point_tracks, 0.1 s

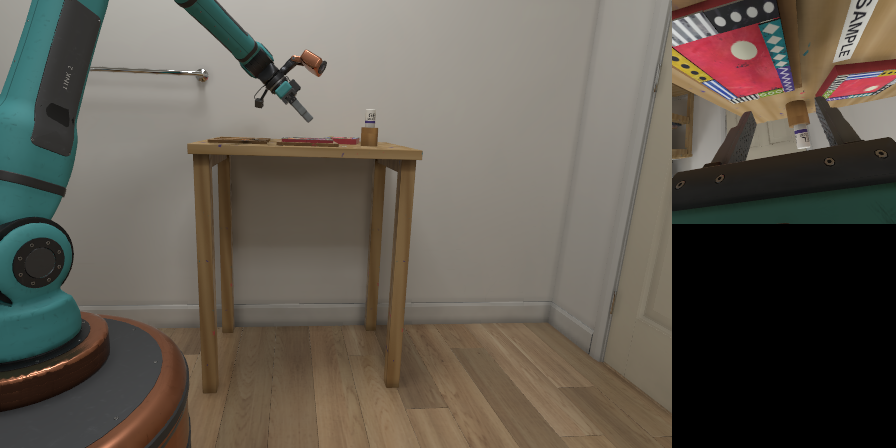R -87 -329 1329, 67 70 24, -10 -23 97, 70. Camera 869, 3 -97 -23
0: (279.7, 86.4, 1.301)
1: (307.5, 116.6, 1.286)
2: (306.4, 116.7, 1.373)

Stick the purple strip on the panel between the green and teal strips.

0: (262.8, 75.3, 1.275)
1: (290.4, 106.4, 1.260)
2: (290.4, 107.3, 1.347)
